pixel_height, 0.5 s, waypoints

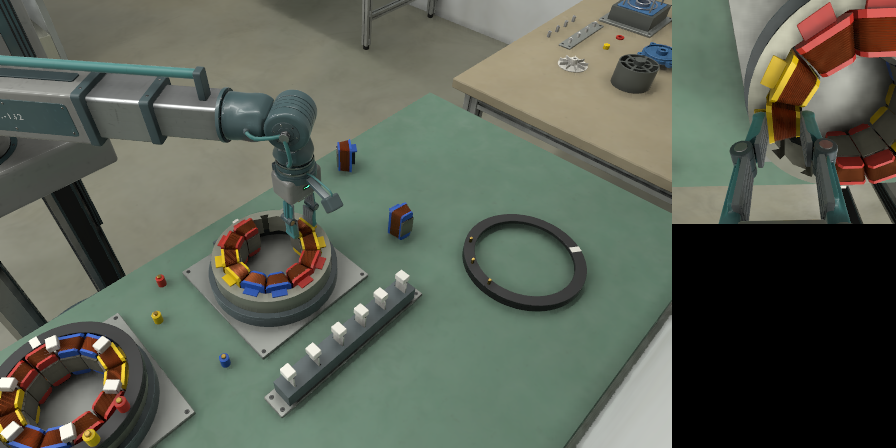R -73 679 642, 0 100 0, -73 0 -69, 29. Base. Camera 767, -1 73 69, 100 1 0

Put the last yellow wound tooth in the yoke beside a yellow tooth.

R300223087500500500512 B500500500
